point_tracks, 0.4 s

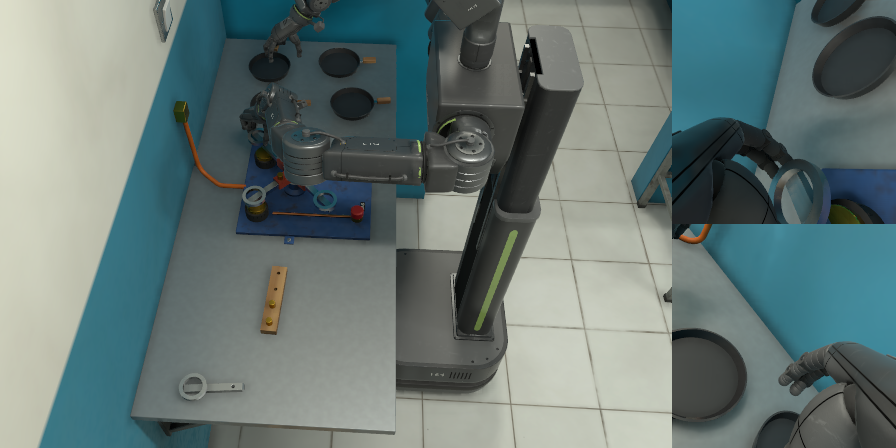R -145 -476 1792, 0 59 80, -98 16 -12, 68, tips 13 -1 105, 20 80 105, 5 80 105, -8 34 55, -18 33 50. L -204 -234 1663, -10 67 73, 64 61 -47, 50, tips 11 -7 104, 21 -70 105, 5 -70 105, -9 -36 47, -18 -35 42. Base. Camera 1279, 0 -59 -81
0: (281.1, 18.6, 1.696)
1: (299.1, 52.8, 1.798)
2: (268.5, 56.7, 1.787)
3: (0.013, -0.001, 0.105)
4: (0.020, 0.080, 0.105)
5: (0.005, 0.080, 0.105)
6: (-0.008, 0.034, 0.055)
7: (-0.018, 0.033, 0.050)
10: (258.0, 96.5, 1.575)
11: (265.2, 141.2, 1.647)
12: (249.8, 126.8, 1.679)
13: (0.011, -0.007, 0.104)
14: (0.021, -0.070, 0.105)
15: (0.005, -0.070, 0.105)
16: (-0.009, -0.036, 0.047)
17: (-0.018, -0.035, 0.042)
base: (0.000, 0.000, 0.000)

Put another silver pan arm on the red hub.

0: (281.2, 18.6, 1.695)
1: (299.2, 52.8, 1.797)
2: (268.5, 56.7, 1.786)
3: (0.013, -0.001, 0.104)
5: (0.005, 0.079, 0.105)
7: (-0.017, 0.033, 0.051)
10: (262.8, 103.1, 1.560)
11: (268.6, 146.3, 1.635)
12: (255.5, 135.1, 1.660)
13: (0.013, -0.036, 0.099)
14: (0.019, -0.056, 0.103)
15: (0.005, -0.057, 0.102)
